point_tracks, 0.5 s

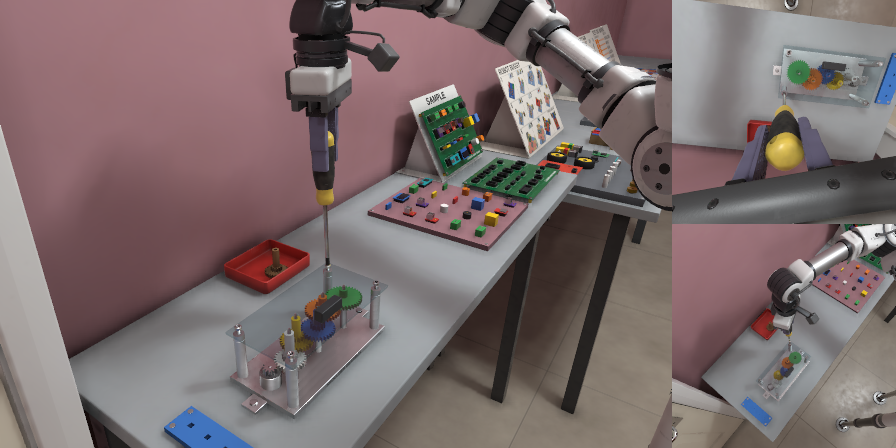R -14 -90 685, 2 90 44, -28 43 -86, 33. Base. Camera 1275, 1 -90 -44
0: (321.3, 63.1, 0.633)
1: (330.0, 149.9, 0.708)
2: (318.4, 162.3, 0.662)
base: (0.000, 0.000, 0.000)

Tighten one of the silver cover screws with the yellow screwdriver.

0: (324.4, 64.5, 0.636)
1: (341.9, 156.6, 0.689)
2: (309.5, 157.5, 0.686)
